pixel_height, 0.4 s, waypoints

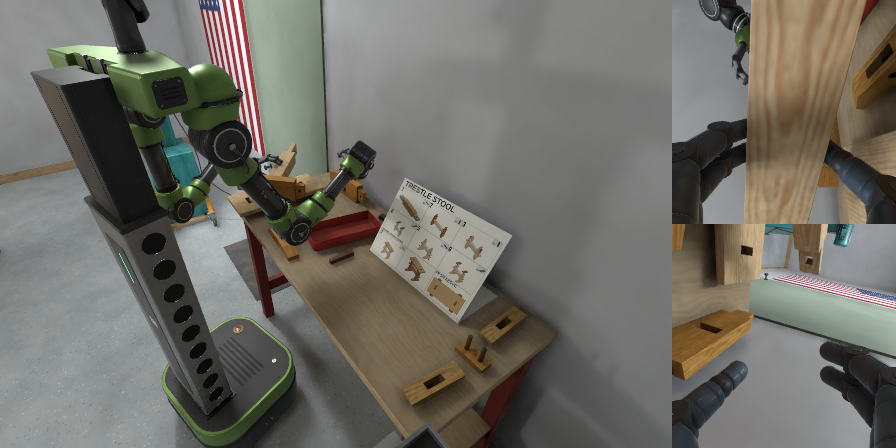R 29 599 1288, -35 25 90, -39 -92 11, 62, tips 0 -40 145, 12 38 146, -12 39 146. L -263 654 1359, 99 4 -13, -3 100 5, 50, tips 0 34 145, 12 -32 146, -12 -32 146. Base. Camera 833, -1 57 82, 100 2 0

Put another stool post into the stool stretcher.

R344165209469462439501t500500499i500500500m500501500 L277178153499535502486t500470490i500522494m500522494 B500500500
